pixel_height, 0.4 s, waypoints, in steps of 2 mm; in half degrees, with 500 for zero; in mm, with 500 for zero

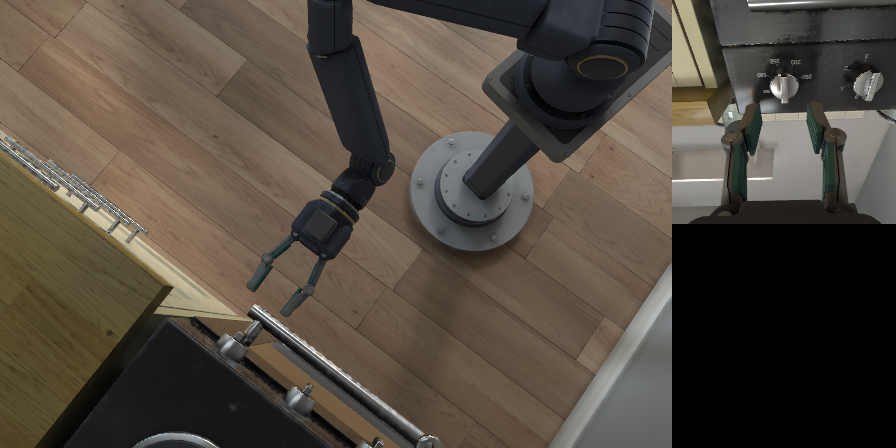R -93 820 48, -60 0 -80, 80 0 -60, 45. Camera 1764, -1 98 17, 100 1 0

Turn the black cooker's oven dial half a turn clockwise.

R275288472500500500551
